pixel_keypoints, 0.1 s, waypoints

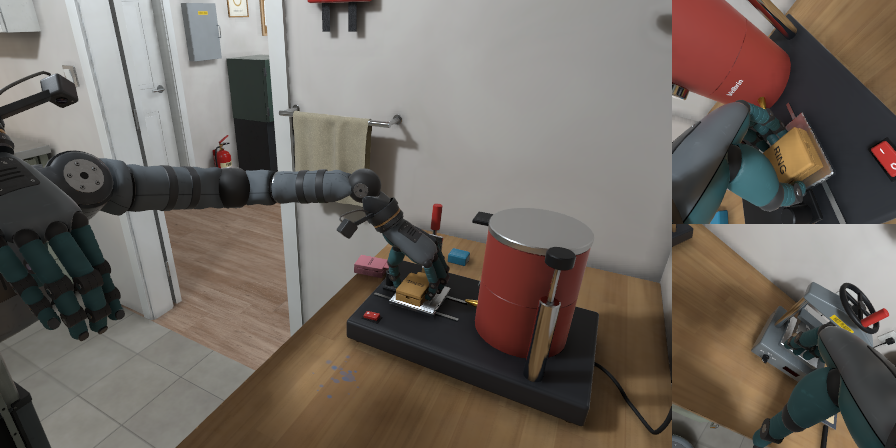R -252 65 416, 1 90 43, 86 21 -47, 96, tips 15 -12 123, 21 106 124, 4 106 125, -13 107 122, -28 104 102. L 151 122 845, 10 83 55, -85 -21 48, 51, tips 15 -13 124, 21 -78 125, 4 -79 125, -12 -79 122, -28 -80 109. Camera 557, -2 -90 -43

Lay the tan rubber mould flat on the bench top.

R198420500204575500273627500 L577518498564588495590599505t500495500i500500500m500506500r500507500l500507500
